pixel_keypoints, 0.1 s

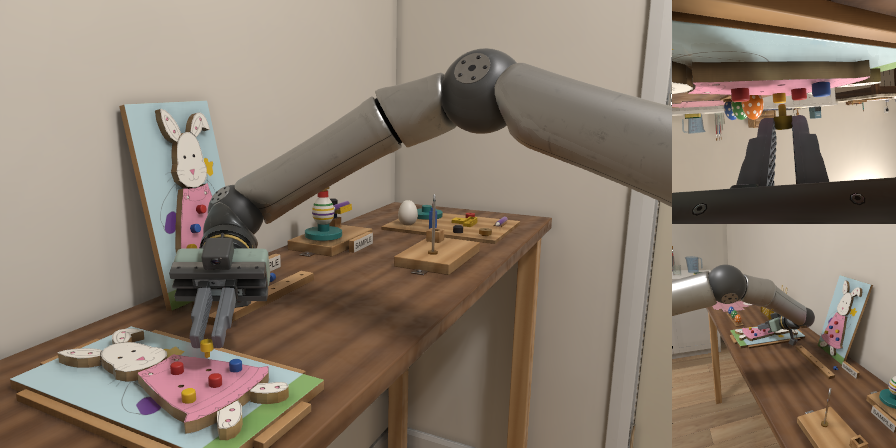R -139 120 661, -1 61 -79, 100 0 -1, 12. Camera 1129, -1 -97 -23

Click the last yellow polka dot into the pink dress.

R389568503364675502382674502
